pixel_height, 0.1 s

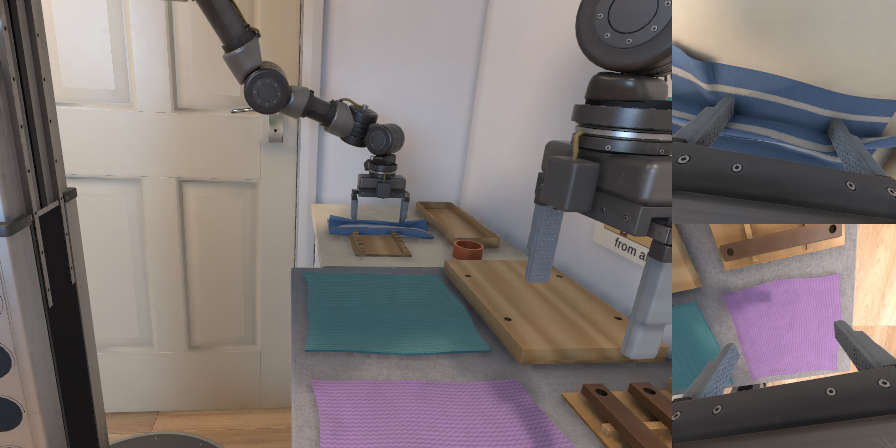R 208 155 318, 0 100 0, 15 0 -99, 110. L 121 322 1031, 0 100 0, 100 0 6, 108. Base. Camera 335, 2 30 95, 100 -5 0

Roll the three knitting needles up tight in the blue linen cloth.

R582299180 L377226010500500500500 B500500500
